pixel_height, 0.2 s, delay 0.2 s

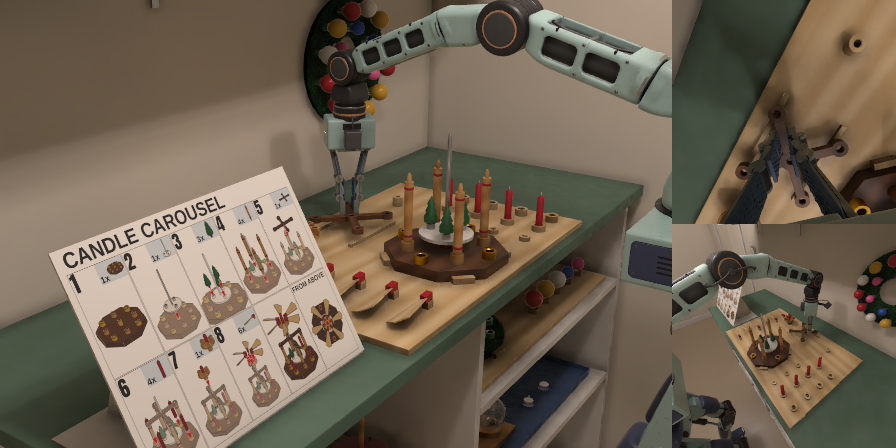R 24 595 1714, -1 100 0, 99 1 15, 13. Base. Camera 649, 0 35 94, 100 0 0

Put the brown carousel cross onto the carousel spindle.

R378174111500500500487 B500500500
